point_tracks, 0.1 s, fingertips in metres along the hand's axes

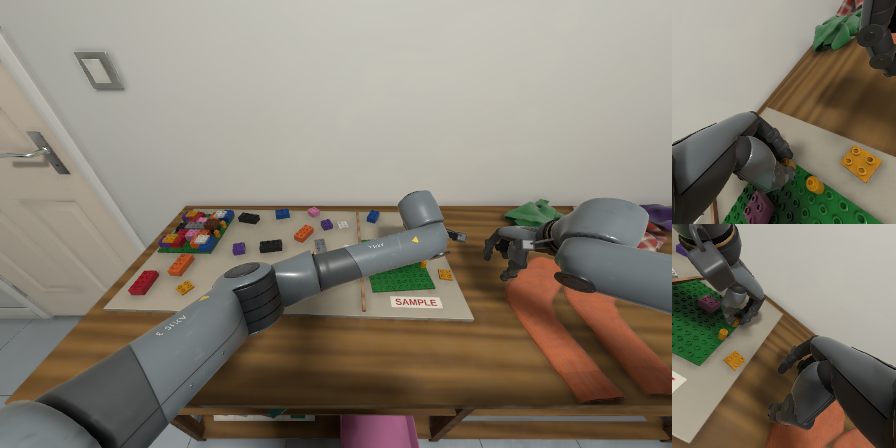R 373 94 542, 0 79 61, 5 -61 79, 27, tips 16 17 123, 26 76 125, 6 44 75, -13 40 67. L 234 67 667, 2 77 64, -44 58 -69, 7, tips 17 -34 123, 25 -59 125, 6 -57 125, -14 -43 56. Base. Head 3 38. Camera 506, 0 -79 -61
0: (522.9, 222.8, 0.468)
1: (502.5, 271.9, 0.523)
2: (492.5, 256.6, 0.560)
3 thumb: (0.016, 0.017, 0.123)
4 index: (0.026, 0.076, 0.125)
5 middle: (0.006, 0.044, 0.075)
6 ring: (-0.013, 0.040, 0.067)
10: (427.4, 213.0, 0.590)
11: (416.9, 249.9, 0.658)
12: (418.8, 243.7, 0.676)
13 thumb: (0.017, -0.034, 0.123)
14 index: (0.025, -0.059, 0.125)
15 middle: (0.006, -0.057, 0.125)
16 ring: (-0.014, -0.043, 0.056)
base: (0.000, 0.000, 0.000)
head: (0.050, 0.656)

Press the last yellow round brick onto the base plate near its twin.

0: (523.0, 222.7, 0.468)
1: (502.5, 271.9, 0.523)
2: (492.5, 256.6, 0.560)
5 middle: (0.006, 0.044, 0.074)
6 ring: (-0.013, 0.040, 0.066)
10: (427.0, 212.5, 0.591)
11: (416.8, 248.6, 0.660)
12: (418.2, 244.0, 0.674)
13 thumb: (0.018, -0.045, 0.120)
14 index: (0.025, -0.053, 0.123)
15 middle: (0.006, -0.051, 0.122)
16 ring: (-0.013, -0.043, 0.056)
